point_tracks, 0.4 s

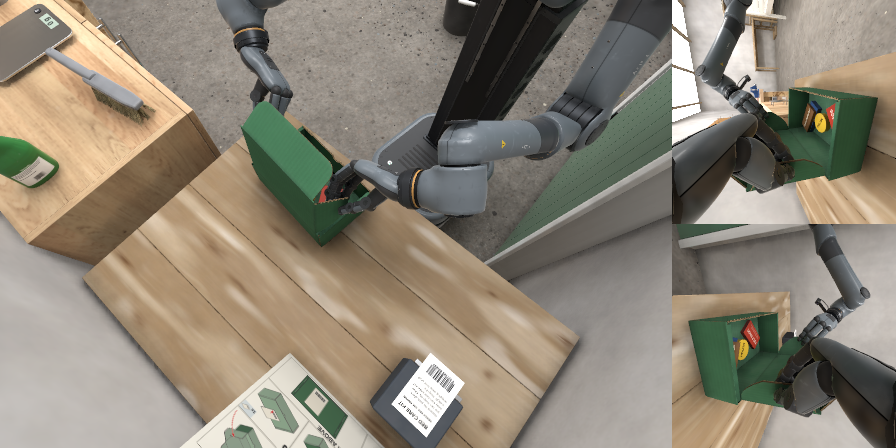R -150 -203 701, -36 84 40, 85 47 -22, 0, tips 16 38 123, 24 52 124, 6 54 124, -13 55 121. L 12 -37 641, -68 52 51, 43 85 -29, 0, tips 17 -37 123, 24 -51 124, 6 -53 124, -13 -54 121. Base. Camera 754, -2 -34 -94
0: (279.2, 63.3, 0.654)
1: (257.8, 121.6, 0.704)
2: (265.7, 125.6, 0.699)
3: (0.016, 0.038, 0.123)
4: (0.024, 0.052, 0.124)
5: (0.006, 0.054, 0.124)
6: (-0.013, 0.055, 0.121)
10: (390.4, 163.8, 0.579)
11: (343.6, 207.4, 0.638)
12: (338.9, 198.5, 0.644)
13: (0.017, -0.037, 0.123)
14: (0.024, -0.051, 0.124)
15: (0.006, -0.053, 0.124)
16: (-0.013, -0.054, 0.121)
base: (0.000, 0.000, 0.000)

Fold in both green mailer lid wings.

0: (294.9, 71.8, 0.660)
1: (266.4, 126.0, 0.705)
2: (273.0, 130.7, 0.699)
3: (0.019, 0.056, 0.116)
4: (0.023, 0.042, 0.120)
5: (0.006, 0.049, 0.122)
6: (-0.013, 0.051, 0.119)
10: (384.4, 152.2, 0.599)
11: (340.5, 199.5, 0.649)
12: (334.4, 191.3, 0.652)
13: (0.019, -0.054, 0.117)
14: (0.023, -0.043, 0.121)
15: (0.006, -0.047, 0.122)
16: (-0.013, -0.050, 0.120)
